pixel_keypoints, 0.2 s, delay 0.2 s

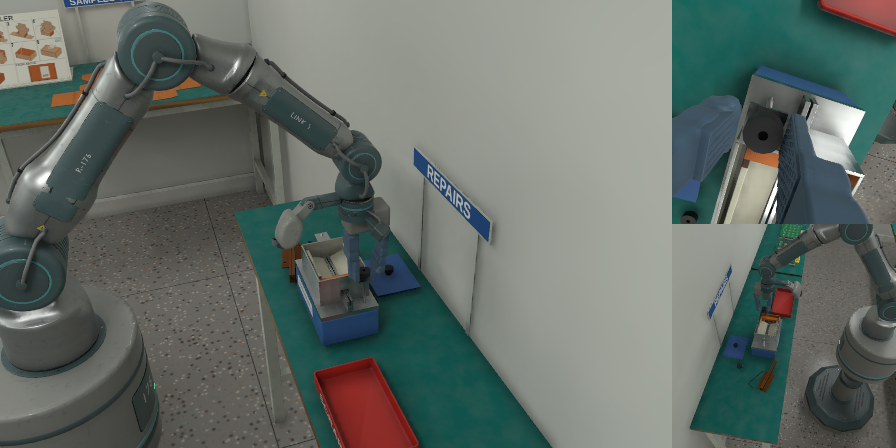R 41 94 1247, 3 84 53, -95 20 -26, 31. Base. Camera 898, -3 -85 -53

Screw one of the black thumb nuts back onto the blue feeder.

R524496494528563504521586482
